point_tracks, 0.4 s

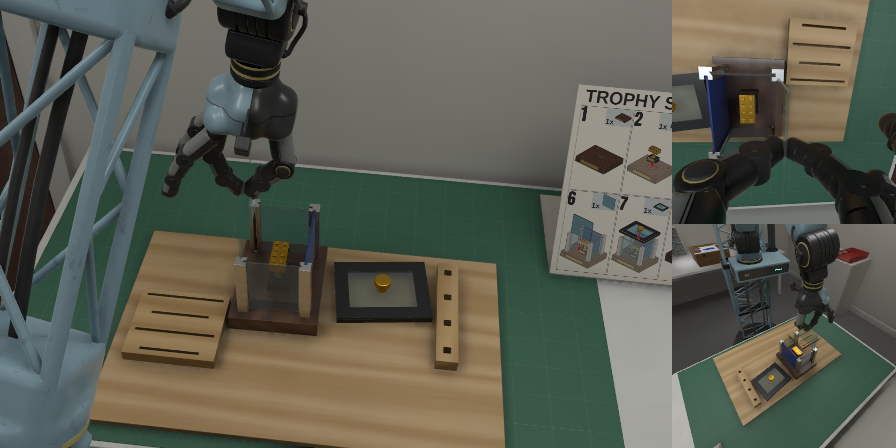R -123 -56 1105, -14 71 69, -98 -17 -3, 0, tips 0 -11 175, 30 94 176, 0 8 178, -30 95 176. Camera 963, 3 -72 -70
0: (250.4, 110.5, 1.022)
1: (251.3, 182.9, 1.106)
2: (236.7, 180.3, 1.105)
3: (0.000, -0.011, 0.175)
4: (0.030, 0.094, 0.176)
5: (0.000, 0.008, 0.178)
6: (-0.030, 0.095, 0.176)

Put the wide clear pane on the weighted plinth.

0: (252.0, 132.0, 1.045)
1: (252.7, 201.3, 1.129)
2: (238.4, 198.8, 1.128)
3: (0.000, 0.016, 0.159)
5: (0.000, -0.034, 0.150)
